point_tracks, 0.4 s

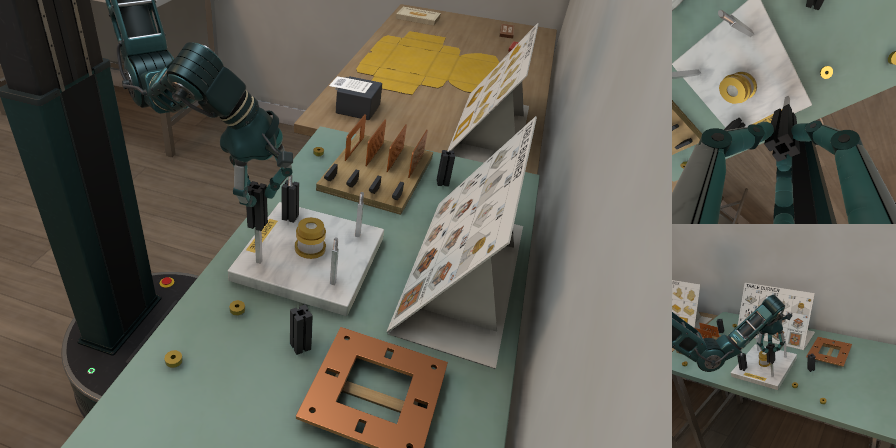R -139 -55 983, -3 74 67, -98 11 -16, 25, tips 0 -23 152, 16 9 151, -19 11 152. Base. Camera 768, 5 -78 -62
0: (249.8, 132.5, 0.903)
1: (267.8, 190.0, 0.987)
2: (241.6, 192.5, 0.980)
3: (0.000, -0.023, 0.152)
4: (0.016, 0.009, 0.151)
5: (-0.019, 0.011, 0.152)
base: (0.000, 0.000, 0.000)

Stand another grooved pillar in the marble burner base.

0: (249.9, 138.0, 0.910)
1: (263.4, 195.1, 0.993)
2: (246.1, 196.8, 0.988)
3: (-0.001, -0.003, 0.142)
4: (0.007, 0.002, 0.145)
5: (0.001, -0.011, 0.137)
